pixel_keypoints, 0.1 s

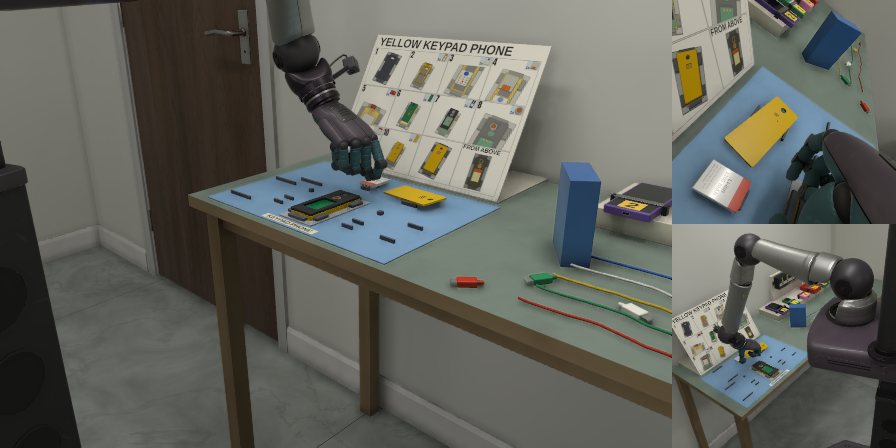R 38 -76 1096, 6 90 44, 70 27 -66, 20, tips 17 22 107, 17 71 108, 6 43 74, -9 40 66, -22 39 59. Base. Camera 366, -2 -93 -37

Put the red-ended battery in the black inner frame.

R532325535528420530543426533t500500500i500500500m500500500r500500500l500500500 B500500500
